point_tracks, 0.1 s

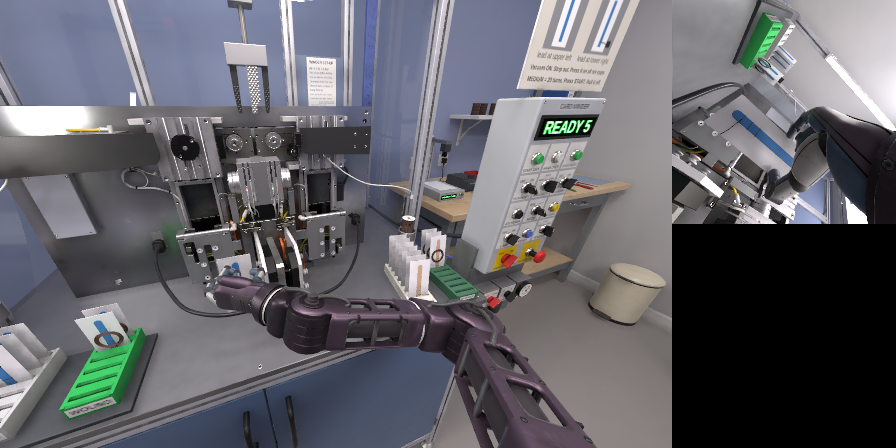R -193 96 459, -36 -40 84, -93 16 -32, 31, tips 13 9 94, 13 68 94, 5 38 53, -9 36 47, -18 35 43. Base. Head -20 26. Camera 497, 0 -90 -44
0: (235.6, 319.0, 0.358)
1: (249.0, 269.9, 0.467)
2: (220.6, 275.9, 0.450)
3: (0.013, 0.009, 0.094)
4: (0.013, 0.068, 0.094)
5: (0.005, 0.038, 0.053)
6: (-0.009, 0.036, 0.047)
7: (-0.018, 0.035, 0.043)
base: (0.000, 0.000, 0.000)
head: (-0.350, 0.449)

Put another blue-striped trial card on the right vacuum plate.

0: (234.9, 319.2, 0.357)
1: (244.3, 270.8, 0.464)
2: (224.4, 275.1, 0.452)
3: (0.013, 0.013, 0.094)
4: (0.013, 0.065, 0.093)
5: (0.005, 0.038, 0.054)
6: (-0.009, 0.035, 0.047)
base: (0.003, -0.054, 0.002)
